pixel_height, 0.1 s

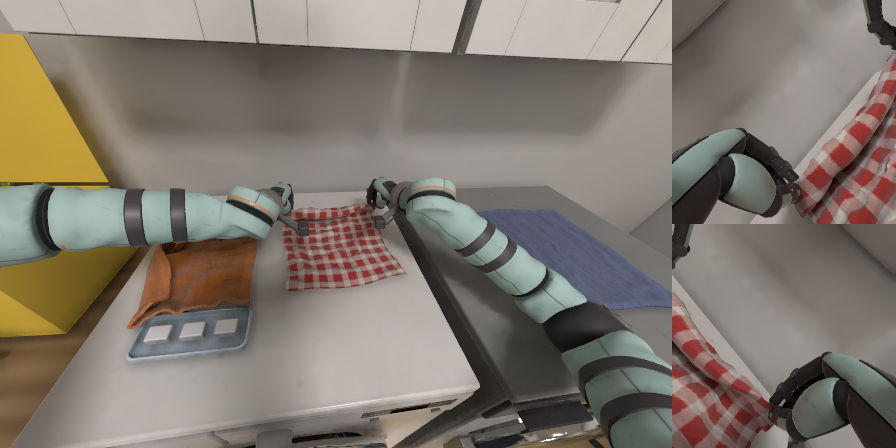R 107 318 471, -14 88 45, -26 -47 84, 0, tips 13 37 102, 18 48 104, 3 47 103. L -102 322 440, 2 89 46, -4 46 -89, 0, tips 13 -36 103, 18 -46 105, 3 -46 104. Base. Head -8 22. Camera 471, 3 64 77, 100 -4 0

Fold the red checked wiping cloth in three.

R372203155500500500500t502509496i499493497m500499500 L287208150500500500500t501488495i499508496m500503499
